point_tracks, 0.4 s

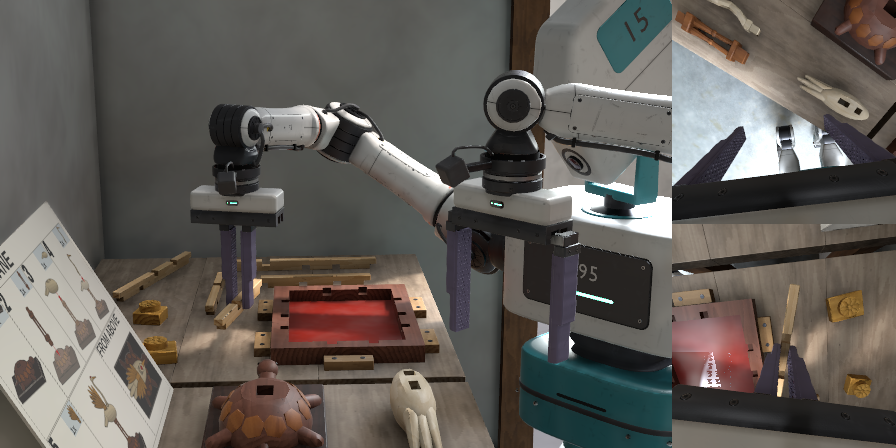R -143 111 1609, 0 97 25, -98 -5 21, 13. L 190 122 1202, 1 97 24, -67 -17 72, 128. Base. Camera 1342, -1 -97 -24
0: (236.8, 219.4, 1.580)
1: (249.5, 298.5, 1.606)
2: (228.4, 297.1, 1.613)
10: (509.4, 228.1, 1.173)
11: (455.8, 317.4, 1.255)
12: (560.8, 350.3, 1.148)
base: (0.000, 0.000, 0.000)

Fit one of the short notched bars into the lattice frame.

0: (280.9, 216.1, 1.583)
1: (288.9, 295.5, 1.606)
2: (279.6, 292.9, 1.620)
10: (509.7, 228.4, 1.173)
11: (455.9, 317.7, 1.255)
12: (561.0, 350.6, 1.148)
